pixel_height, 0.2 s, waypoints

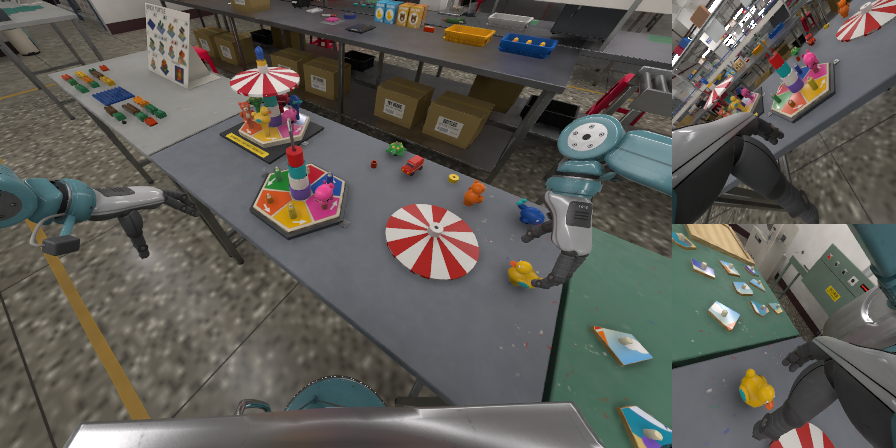R 398 396 216, 0 100 0, -21 0 -98, 87, tips 15 -5 124, 21 98 126, 4 98 125. L -342 374 270, 0 100 0, -47 0 -88, 96, tips 15 12 123, 21 -106 124, 4 -106 125. Base. Camera 484, 0 79 61, 100 0 0

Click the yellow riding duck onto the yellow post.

R543261086499493500499t500500500i500500500m500500500 L169230110500500500500 B500500500
